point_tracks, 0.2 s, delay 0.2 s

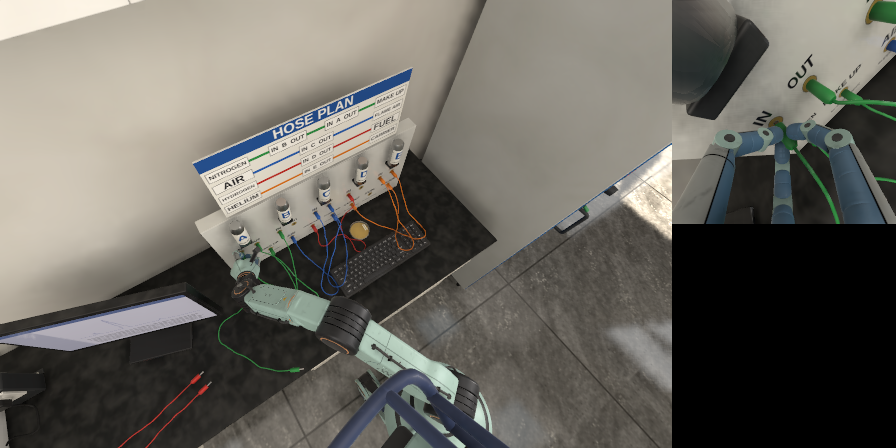R -339 124 1116, -33 -35 88, 48 74 47, 8, tips 0 -10 142, 12 5 143, -12 5 144. Base. Camera 1216, 1 -46 -89
0: (244.8, 272.8, 1.010)
1: (240.3, 254.1, 1.109)
2: (245.0, 259.3, 1.122)
3: (0.000, -0.010, 0.142)
4: (0.012, 0.005, 0.143)
5: (-0.012, 0.005, 0.144)
base: (0.000, 0.000, 0.000)

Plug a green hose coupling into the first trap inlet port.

0: (244.7, 272.1, 1.013)
1: (240.8, 254.2, 1.113)
2: (244.2, 257.9, 1.123)
3: (0.000, -0.010, 0.143)
4: (-0.008, 0.000, 0.132)
5: (0.008, 0.001, 0.133)
